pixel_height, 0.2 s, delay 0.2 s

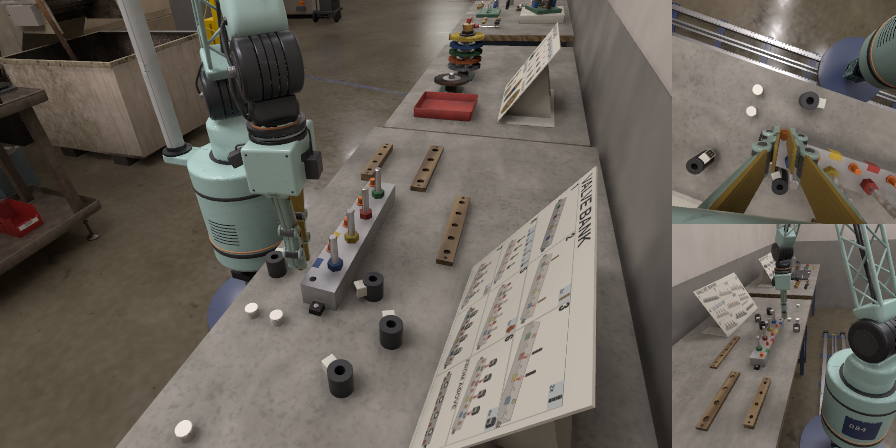R -104 484 579, 0 100 -1, 21 1 98, 12. Base. Camera 582, -4 59 81, 100 7 0

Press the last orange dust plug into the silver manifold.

R309261094501487501488 B500500500
